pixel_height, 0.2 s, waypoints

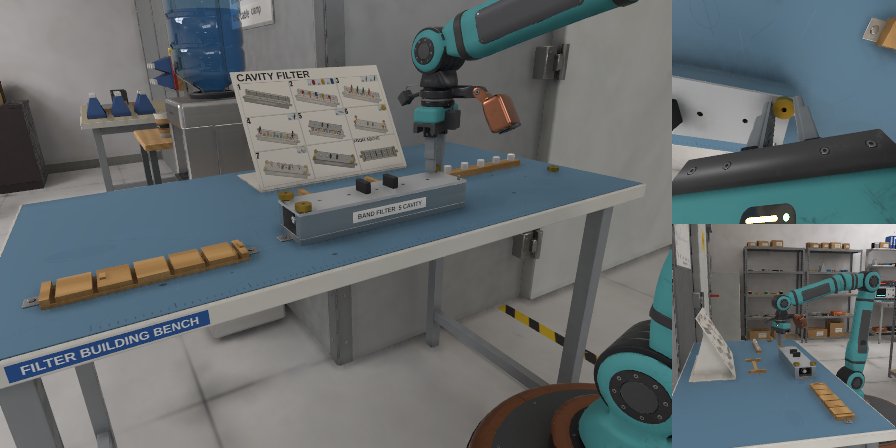R 199 222 912, 0 100 0, 60 0 80, 25. Camera 295, -1 36 93, 100 4 0

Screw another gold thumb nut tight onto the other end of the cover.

R433164073500500500511
